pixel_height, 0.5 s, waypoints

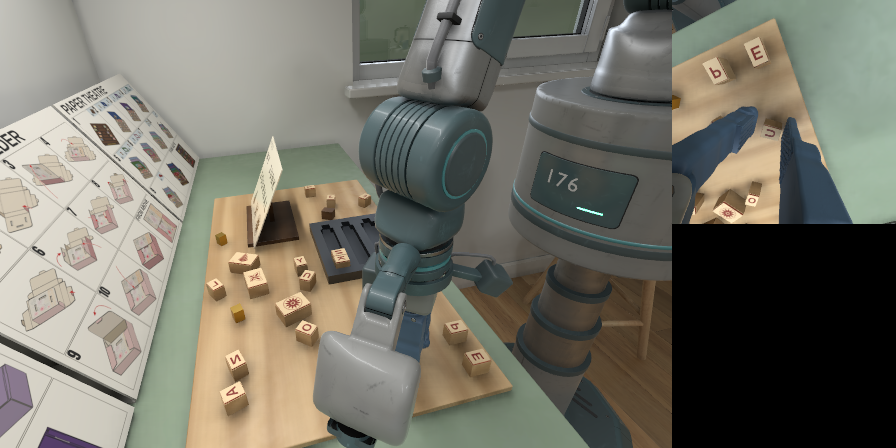R 64 341 261, 0 100 0, -42 0 -91, 34. Base. Camera 381, -2 51 86, 100 4 0

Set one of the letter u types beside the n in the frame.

R404368029500500500480 B500500500
